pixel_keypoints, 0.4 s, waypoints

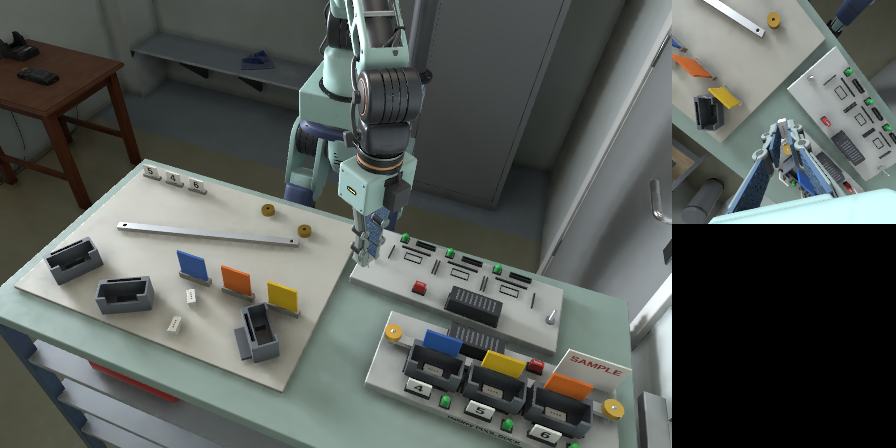R 50 43 795, -5 72 70, 76 -42 49, 13. Base. Camera 1616, 5 -72 -70

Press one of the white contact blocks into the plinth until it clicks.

R635451522616538522621527517 B500500500
